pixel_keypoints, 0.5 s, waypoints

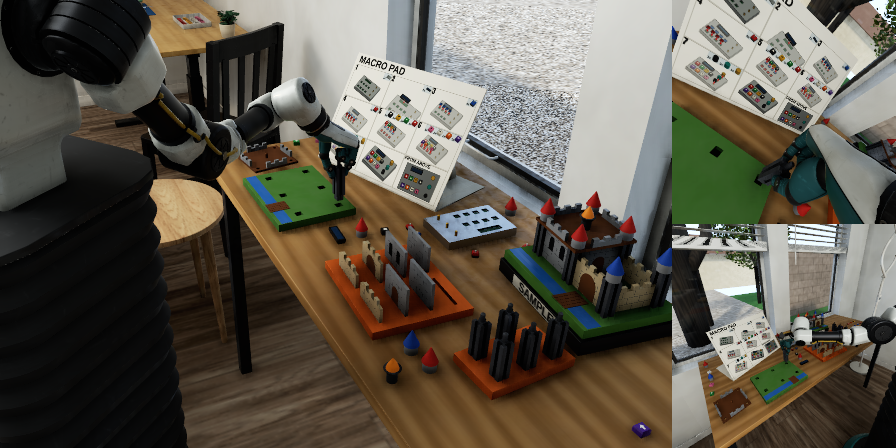R 6 -119 1452, 1 86 52, 90 -24 38, 7, tips 16 32 124, 15 63 125, 6 44 63, -10 43 57, -22 42 51. Base. Camera 728, 0 -87 -50

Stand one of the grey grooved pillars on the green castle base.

R500350502497425503505423501t500507498i501493498m500500500r500500499l501499500 B500500500
